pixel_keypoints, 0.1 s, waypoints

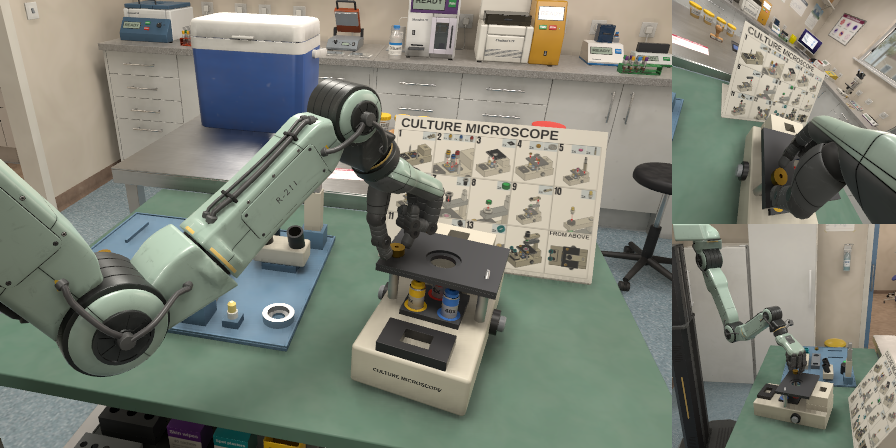R 95 30 815, -1 89 46, 81 -26 53, 16, tips 17 31 148, 23 80 149, 8 54 80, -14 51 70. Camera 561, 3 -89 -45

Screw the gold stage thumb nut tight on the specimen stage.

R566419501554531504566525495t484510500i515490500m500500502r500500502
